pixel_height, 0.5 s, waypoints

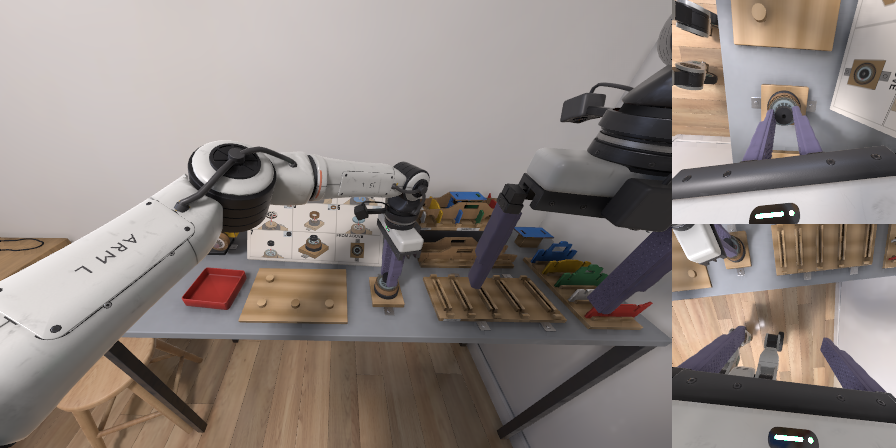R 256 230 188, 0 100 0, 96 0 -27, 128. L 134 434 391, 0 100 0, -19 0 98, 29. Base. Camera 501, 0 57 82, 100 0 0

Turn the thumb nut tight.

L388275067500562500490 B500500500
